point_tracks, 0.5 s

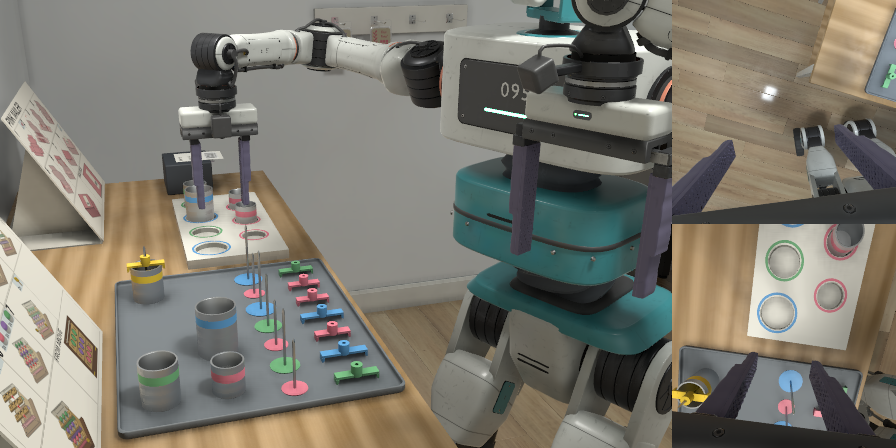R -202 -45 1323, 1 94 35, 96 -10 26, 67. L 244 37 742, 1 94 35, -65 -26 71, 128. Base. Camera 1351, -1 -94 -35
0: (218.1, 132.5, 1.281)
1: (197.8, 200.4, 1.312)
2: (246.4, 195.8, 1.334)
10: (591.7, 143.4, 0.700)
11: (517.1, 239.4, 0.795)
12: (648.2, 283.3, 0.689)
base: (0.000, 0.000, 0.000)

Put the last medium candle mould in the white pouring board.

0: (201.9, 146.7, 1.162)
1: (179.9, 221.0, 1.192)
2: (233.5, 215.6, 1.215)
10: (591.9, 143.5, 0.700)
11: (517.1, 239.5, 0.795)
12: (648.3, 283.4, 0.689)
